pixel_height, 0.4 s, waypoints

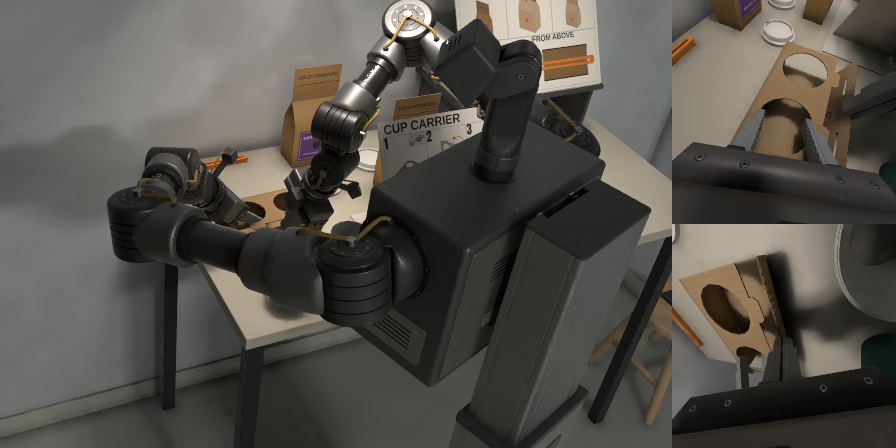R 41 1120 1455, -35 91 21, 46 37 -81, 1. L -44 1134 1498, 55 66 51, 65 4 -76, 53. Base. Camera 1191, 7 60 79, 99 -12 0

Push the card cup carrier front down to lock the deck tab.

R283215075473500487499 L246212055499500499505 B500500500
